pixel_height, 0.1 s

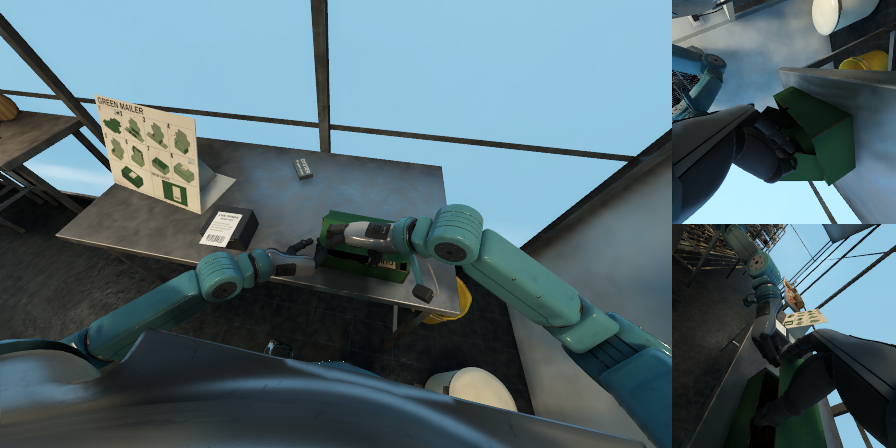R 34 431 244, -20 96 18, -89 -26 37, 87, tips 15 -4 124, 21 98 126, 4 98 125. L -54 475 294, 32 37 87, -93 -6 37, 6, tips 15 -35 122, 21 -57 127, 4 -55 127. Base. Head 11 53. Camera 596, 0 80 60, 100 0 0

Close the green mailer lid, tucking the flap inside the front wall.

R350252164500500500499t500500500i500500500m500499500 L298240126497500500531t500519502i500483498m500485499 B500500500
